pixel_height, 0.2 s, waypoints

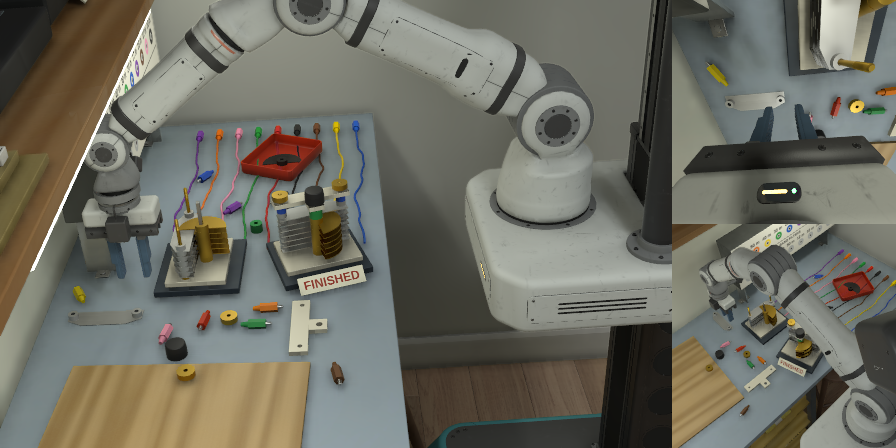R -377 837 1273, 0 100 0, 100 0 -1, 30. Base. Camera 924, -3 52 85, 100 6 0

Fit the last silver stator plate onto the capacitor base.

R131288055500500500500 B500500500
